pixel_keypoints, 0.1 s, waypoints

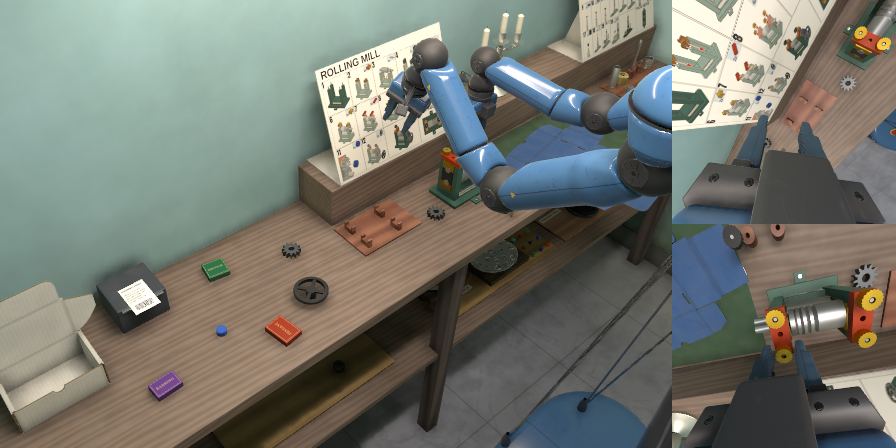R 376 -244 1882, 0 74 67, -78 41 -47, 31. L 146 -247 1636, -24 48 85, 79 60 -12, 44. Base. Camera 1224, 1 -74 -67

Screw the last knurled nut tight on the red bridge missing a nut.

R641310500638364496632368504 L576296500 B500500500
